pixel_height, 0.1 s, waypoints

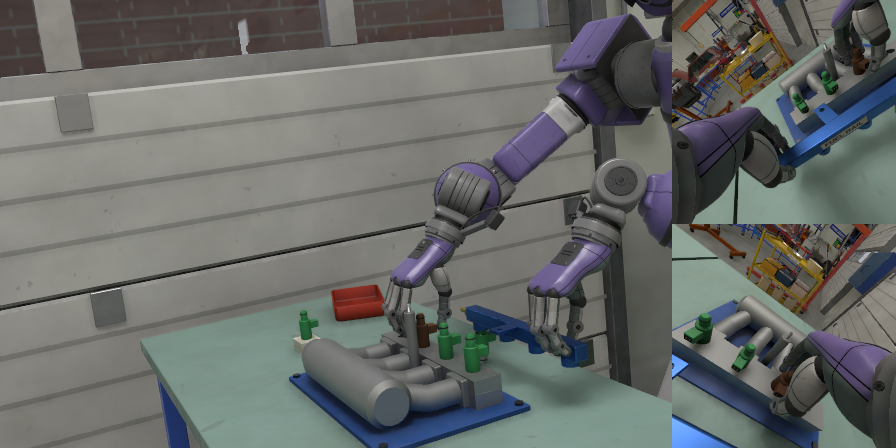R 97 356 1140, 0 100 0, -92 0 -40, 41, tips 15 19 124, 21 75 126, 4 75 125, -13 75 122. L 264 350 985, 1 100 -1, 92 -1 39, 17, tips 15 -30 124, 21 -62 125, 4 -62 126, -13 -62 122. Camera 437, -2 15 99, 99 12 0

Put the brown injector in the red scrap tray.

R425327079500500500486t500508500i500490500m500492500r500491500 L560340087499500500485t501481494i500510496m501507497r500504499
